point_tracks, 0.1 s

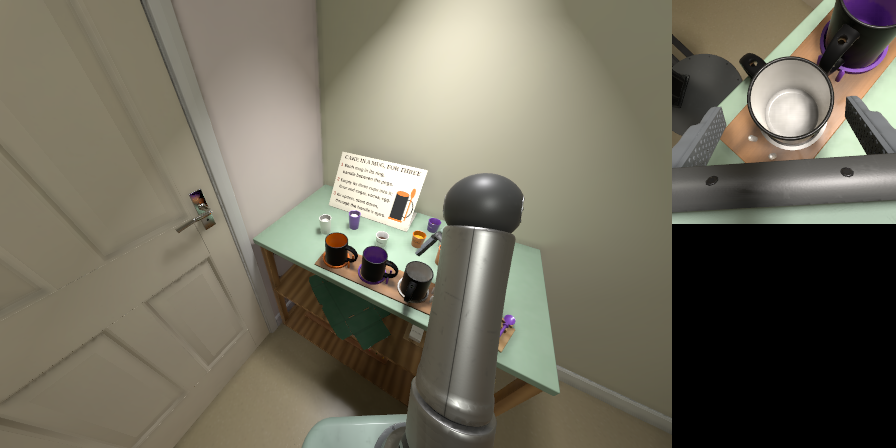R 291 128 694, -62 71 35, -27 -60 75, 105. Camera 668, 0 -78 -63
0: (460.4, 238.0, 0.653)
1: (441.4, 280.4, 0.647)
2: (418.0, 250.5, 0.741)

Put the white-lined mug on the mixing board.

0: (454.2, 234.1, 0.651)
1: (441.5, 279.3, 0.648)
2: (414.1, 249.3, 0.743)
